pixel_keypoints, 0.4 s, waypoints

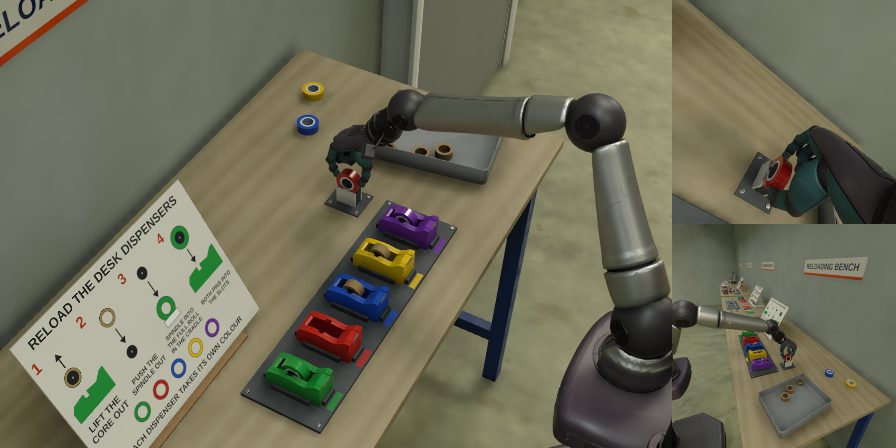R 26 -96 2009, 0 70 72, -87 -36 34, 27, tips 15 18 124, 15 75 125, 7 44 66, -9 40 58, -21 39 53. Base. Camera 1440, 0 -70 -72

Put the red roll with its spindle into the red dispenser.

R512345474518419476504411474t501511498i501488498m500501497r499502498l500501498
